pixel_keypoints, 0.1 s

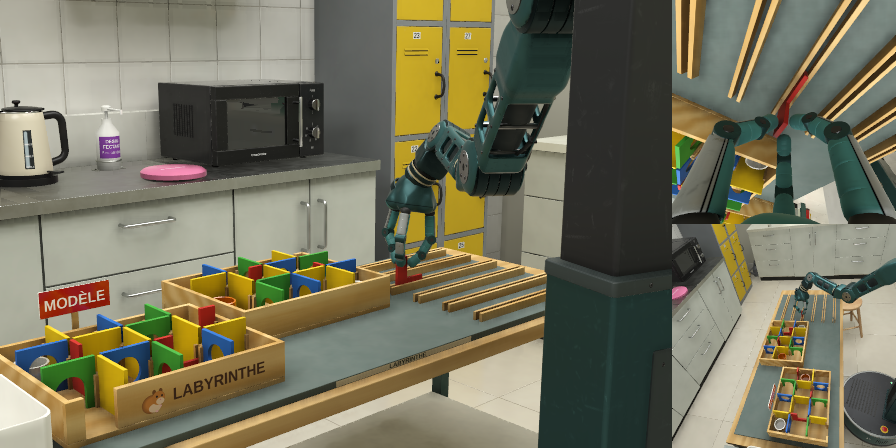R 130 65 1676, -13 99 9, 67 15 -73, 18, tips 0 -17 152, 14 8 153, -16 9 152. Base. Camera 486, 0 -98 -20

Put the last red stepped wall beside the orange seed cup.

R575458500561548498571552502t500505500i495497500m504498500 B500500500
